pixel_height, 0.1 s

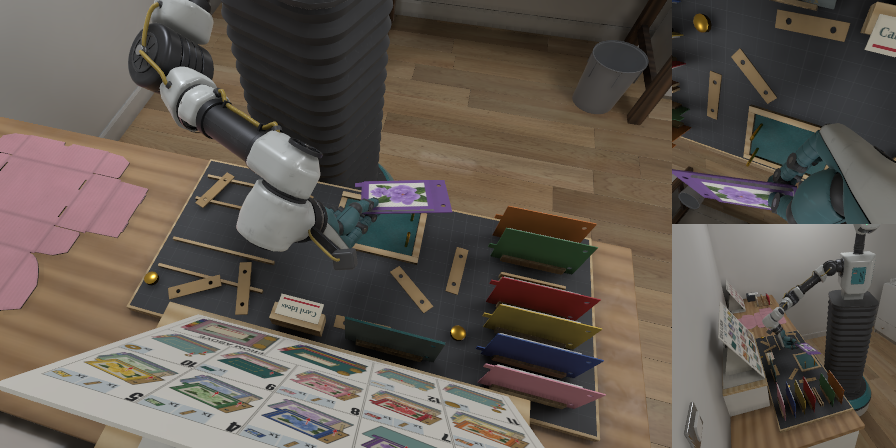R 43 577 392, 67 21 71, -8 97 -21, 1, tips 15 37 124, 23 51 126, 6 54 125, -10 43 56, -22 42 51. Base. Camera 725, -2 85 53, 100 3 0

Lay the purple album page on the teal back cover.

R353208123517511497499t503511496i500497499m500497498r500500500l500500500 B500500500
